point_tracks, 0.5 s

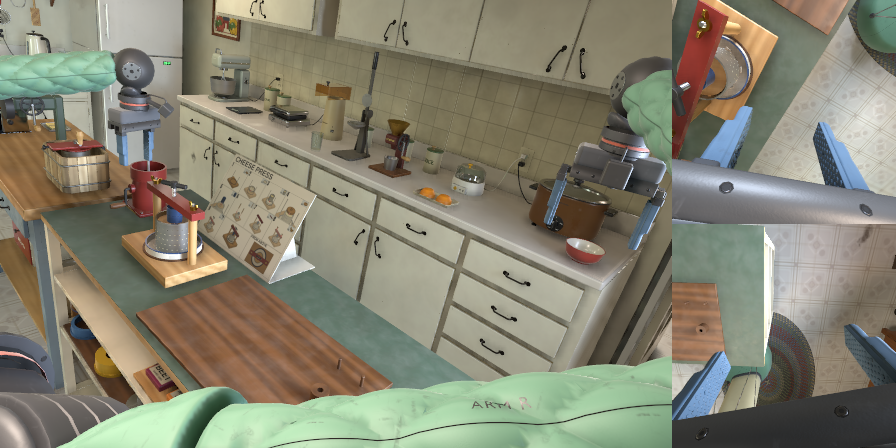R 395 6 705, -15 90 41, 87 31 -39, 110. L -487 -162 1107, -15 90 41, -47 30 -83, 60. Base. Camera 749, 15 -90 -41
0: (620.9, 152.0, 0.656)
1: (545.9, 213.9, 0.730)
2: (636.9, 240.6, 0.679)
10: (133.7, 107.2, 1.058)
11: (121.0, 159.6, 1.074)
12: (148.4, 153.8, 1.140)
base: (0.000, 0.000, 0.000)

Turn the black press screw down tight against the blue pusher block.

done
